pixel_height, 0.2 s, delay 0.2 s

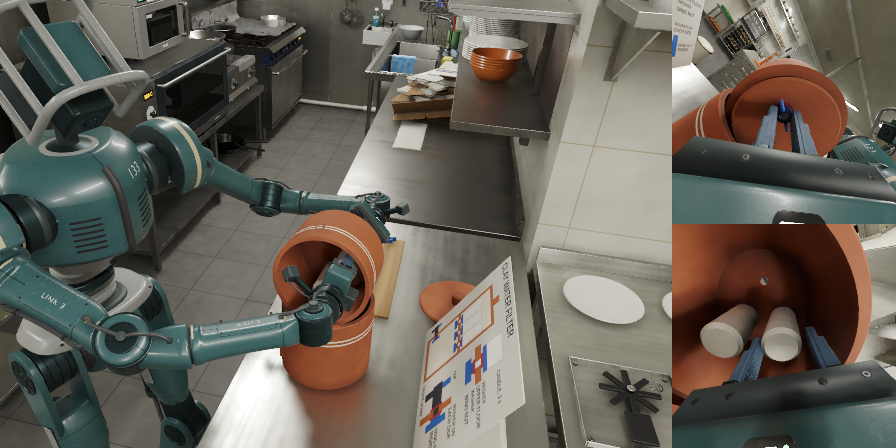R 48 637 900, 28 11 95, 30 -95 2, 59. L 80 652 1023, -28 -9 -96, -63 -73 25, 19. Base. Camera 919, 2 51 86, 100 -4 0

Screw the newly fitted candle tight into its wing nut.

R345267281497499489456 L358240268499500501481
